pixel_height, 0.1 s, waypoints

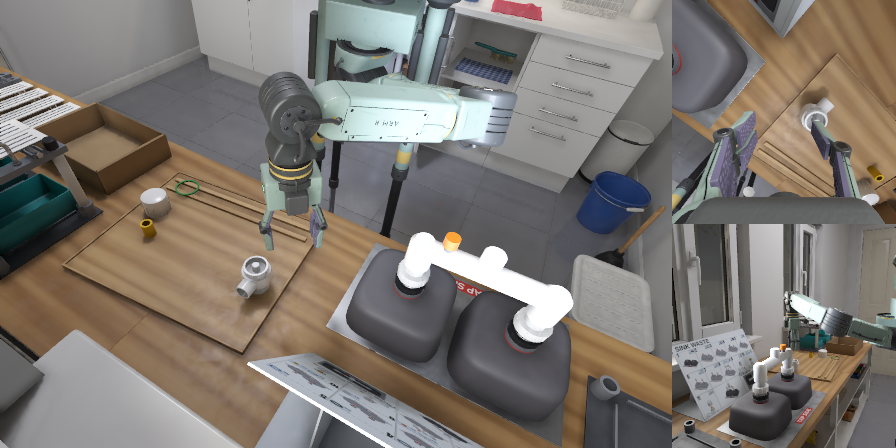R -40 481 429, 1 100 0, -96 1 -29, 70. Base. Camera 659, 5 72 69, 100 -7 0

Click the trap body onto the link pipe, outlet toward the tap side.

R269245143500546501500 B500500500
